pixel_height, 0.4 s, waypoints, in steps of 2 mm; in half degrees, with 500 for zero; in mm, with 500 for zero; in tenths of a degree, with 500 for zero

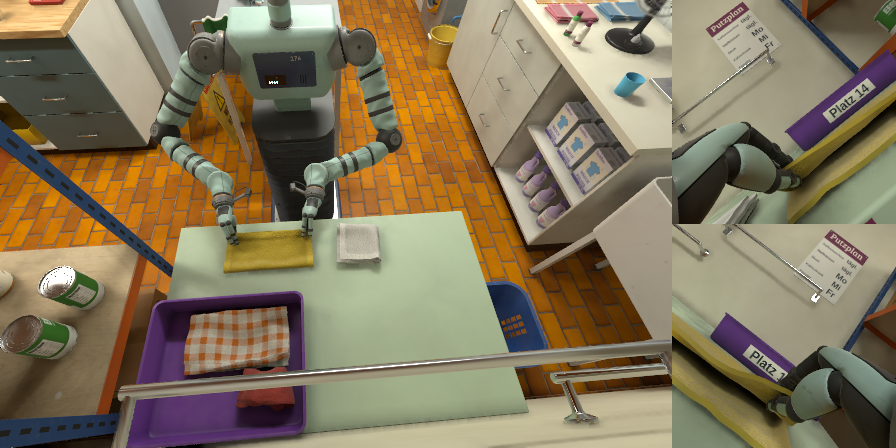R -302 846 427, 26 70 -67, 5 -70 -71, 0, tips 13 32 105, 18 41 105, 6 41 105. L -87 849 458, -15 71 -69, -5 69 72, 0, tips 13 -33 106, 19 -42 105, 2 -41 105. Base. Camera 1716, 1 86 50, 100 -1 0

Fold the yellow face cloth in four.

R234239436t503526487i499484492m498493495 L305231435t503471486i497518490m502508495 B500500500
